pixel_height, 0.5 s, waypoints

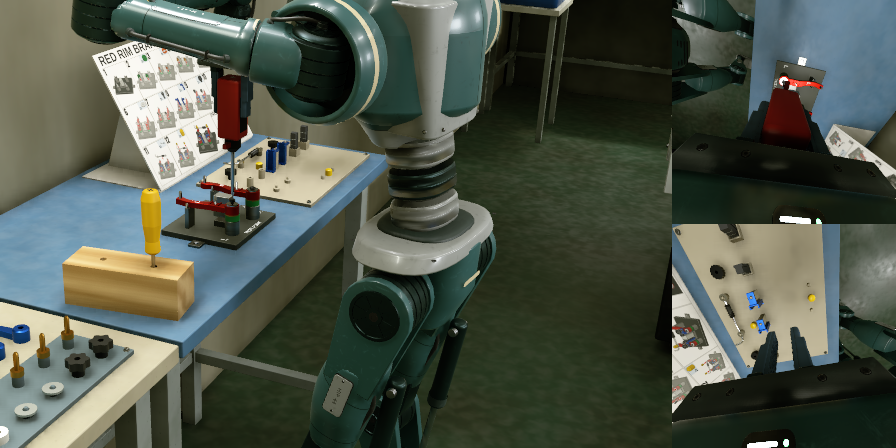R -51 588 2022, 0 100 0, 93 0 -37, 19. L -161 490 1664, 0 100 0, -92 0 39, 42. Base. Camera 734, 2 39 92, 100 -4 0

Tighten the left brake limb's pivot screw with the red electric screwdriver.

R299106146 L231109240499500500490 B500500500
